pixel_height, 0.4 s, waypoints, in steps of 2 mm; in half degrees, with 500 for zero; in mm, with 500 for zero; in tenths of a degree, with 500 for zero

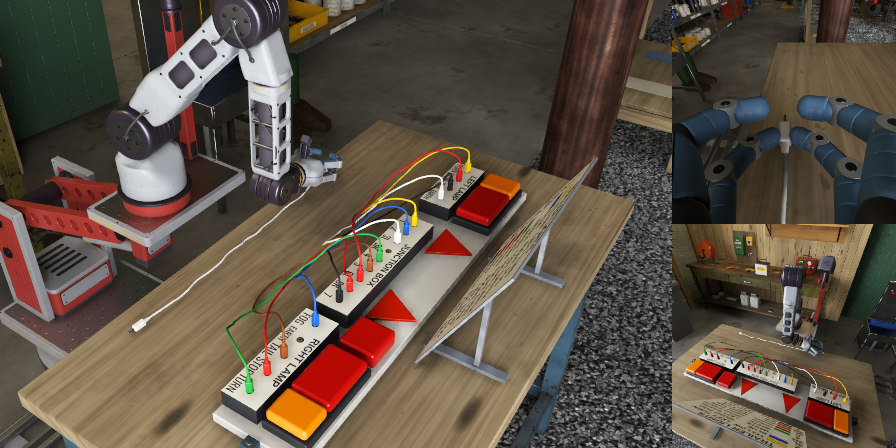R -16 911 1490, 46 26 85, 88 0 -48, 20, tips 18 -18 131, 18 18 131, -18 12 145, -18 -11 144. Base. Camera 1807, 1 60 80, 100 -1 0

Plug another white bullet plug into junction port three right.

R333137490500483517499t500500500i500500500m500481490r500519490 B500500500
